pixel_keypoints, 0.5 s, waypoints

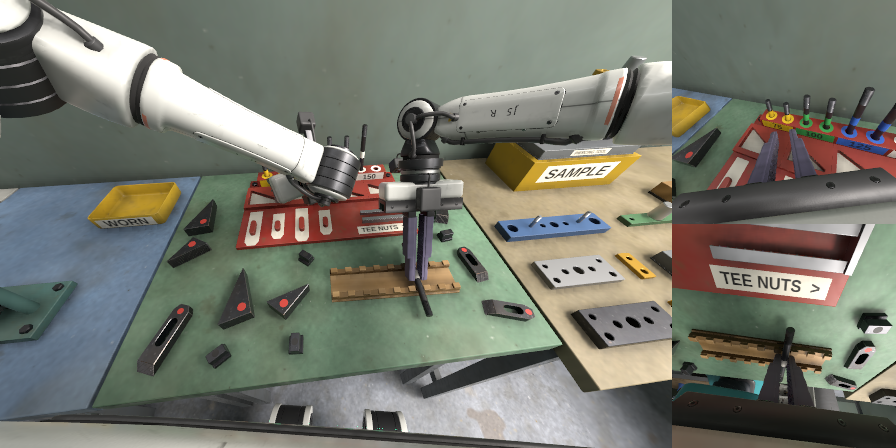R 148 89 416, 4 97 23, 100 -6 5, 11. L -115 -101 535, -43 -13 89, 85 -40 35, 21. Base. Head 3 48. Camera 393, 0 -67 -74

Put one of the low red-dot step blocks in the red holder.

R588426403575528455585527454 L429413443419448444403481375 B500500500 E499500
